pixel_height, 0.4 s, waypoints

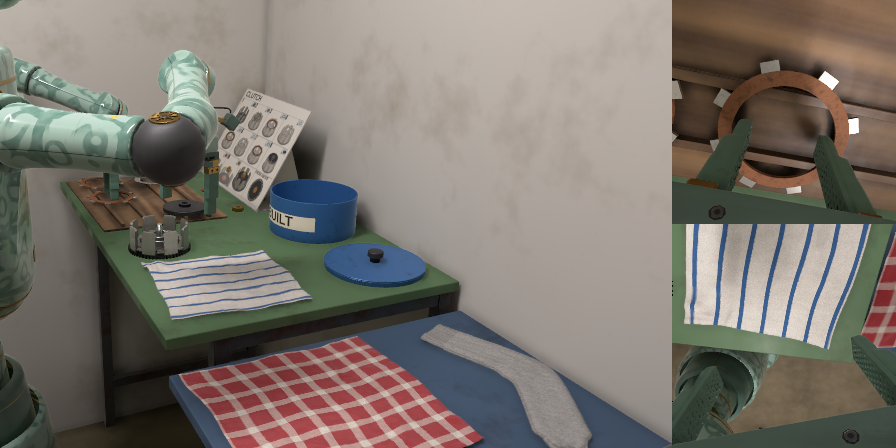R -238 350 1119, 0 100 0, 78 0 -63, 110. L -543 508 1639, 0 100 0, 51 0 -86, 54. Base. Camera 537, 2 32 95, 100 -7 0

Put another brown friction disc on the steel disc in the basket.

R186198187 L111193024500500500516 B500500500
